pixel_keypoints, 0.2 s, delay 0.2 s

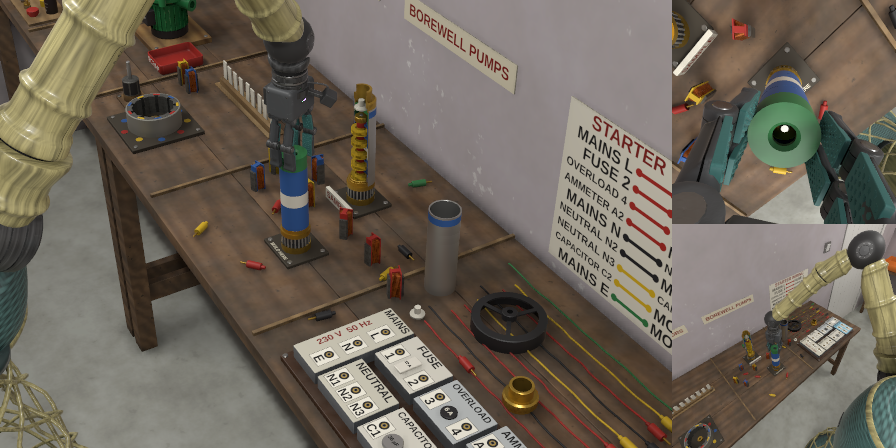R -81 -133 1903, 0 81 59, -51 51 -69, 51. Base. Camera 1248, -1 -80 -59

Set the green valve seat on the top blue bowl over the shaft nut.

R454308501465382499447405502 B500500500
